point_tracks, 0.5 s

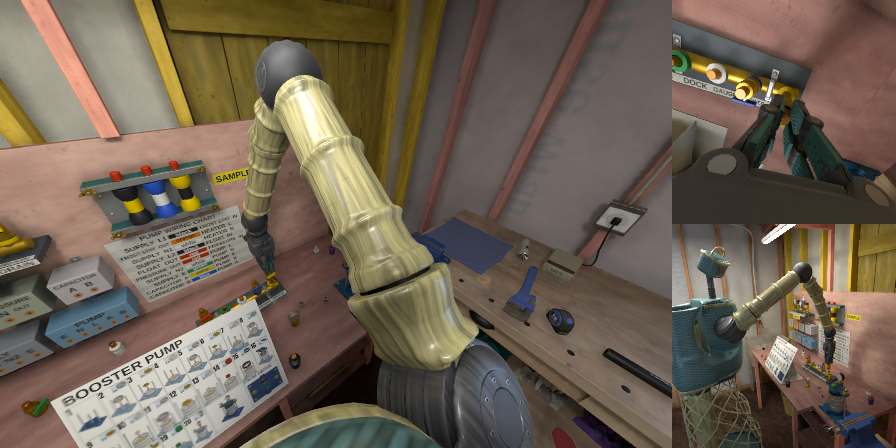R -277 172 900, 1 82 57, 73 -40 56, 11. Base. Head -49 35. Camera 821, 0 -81 -58
0: (260.2, 242.9, 0.831)
1: (262.7, 267.8, 0.891)
2: (269.6, 263.9, 0.909)
base: (0.000, 0.000, 0.000)
head: (-0.859, 0.618)

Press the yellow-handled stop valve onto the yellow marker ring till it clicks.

0: (259.9, 243.1, 0.834)
1: (263.7, 267.1, 0.898)
2: (268.2, 264.6, 0.909)
